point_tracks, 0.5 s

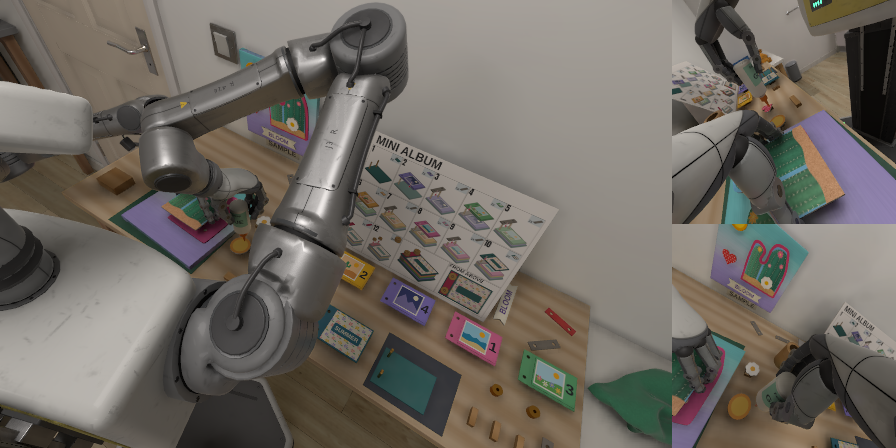R -206 -26 718, -10 64 76, 69 -50 51, 32, tips 14 24 134, 25 73 135, 6 72 136, -11 67 131. L -359 -45 849, -17 73 67, -84 -46 28, 104, tips 8 17 129, 25 -116 134, 7 -113 135, -11 -114 131. Base. Camera 1562, 10 -64 -76
0: (231.8, 168.6, 0.626)
1: (228.9, 217.1, 0.705)
2: (249.3, 205.3, 0.731)
3: (0.014, 0.024, 0.134)
4: (0.025, 0.073, 0.135)
5: (0.006, 0.072, 0.136)
6: (-0.011, 0.067, 0.131)
10: (188.7, 165.8, 0.769)
11: (177.2, 194.8, 0.867)
12: (212.2, 216.4, 0.832)
13: (0.008, 0.017, 0.129)
14: (0.025, -0.116, 0.134)
15: (0.007, -0.113, 0.135)
16: (-0.011, -0.114, 0.131)
base: (0.000, 0.000, 0.000)

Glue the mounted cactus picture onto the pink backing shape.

0: (231.8, 168.5, 0.626)
1: (231.9, 215.3, 0.708)
2: (246.4, 206.9, 0.727)
3: (0.011, 0.031, 0.133)
4: (0.025, 0.069, 0.135)
5: (0.006, 0.070, 0.135)
10: (197.8, 173.5, 0.780)
11: (185.8, 201.6, 0.877)
12: (219.7, 222.7, 0.842)
13: (0.008, 0.012, 0.130)
14: (0.024, -0.112, 0.135)
15: (0.007, -0.111, 0.136)
16: (-0.011, -0.113, 0.131)
